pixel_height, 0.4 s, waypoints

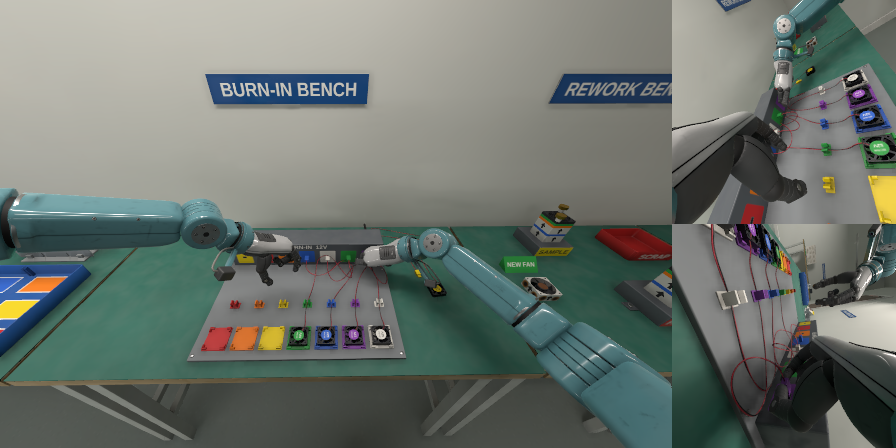R 96 492 467, -17 80 58, -99 -12 -11, 1, tips 17 34 106, 19 56 108, 7 45 63. L -128 420 360, 3 100 2, -81 4 -58, 34, tips 15 -13 124, 15 -80 126, 6 -43 74. Base. Head 0 37. Camera 518, 0 60 80, 100 0 0

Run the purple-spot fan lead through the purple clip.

R368260026500500500499t501507496i502492496 L282273098500500500499t500500500i500500500m500501499
